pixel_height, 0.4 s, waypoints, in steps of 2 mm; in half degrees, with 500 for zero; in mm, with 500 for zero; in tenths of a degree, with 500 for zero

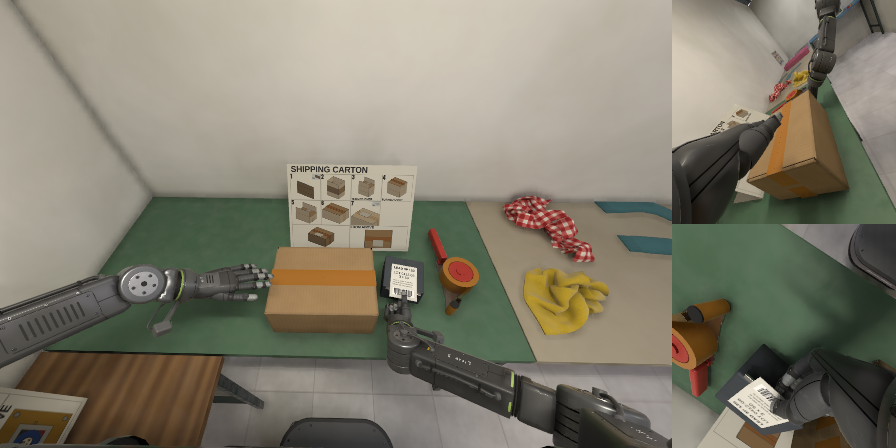R 192 684 327, 21 0 98, -1 100 0, 0, tips 12 30 105, 18 41 103, 6 41 101, -8 34 56, -18 33 50. L -226 565 260, 17 98 8, -90 19 -40, 25, tips 47 -87 62, 23 -121 81, 4 -129 85, -15 -122 81, -34 -103 72. Base. Camera 1538, 0 75 66, 100 0 0

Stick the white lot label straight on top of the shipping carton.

R403296432500500500501t501502500i500500500m500498499r500500500l500500499 L238299487500500500499i500499499r500499499l500500499 B500500500
